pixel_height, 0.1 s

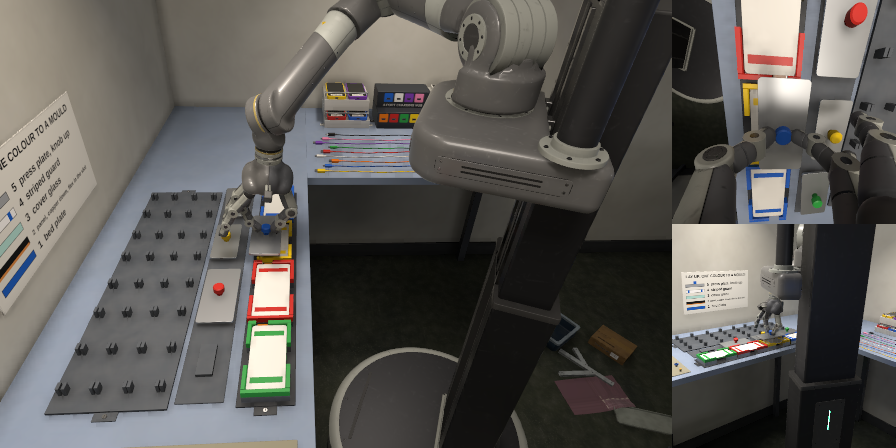R -142 633 848, -9 100 -1, -99 -9 -7, 18, tips 0 -23 175, 30 95 177, 0 19 178, -30 95 177. Base. Camera 712, 2 59 80, 100 -4 0

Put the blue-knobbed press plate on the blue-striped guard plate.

R268211080501501500485t500510497i500500500m500483493r500500500 B500500500
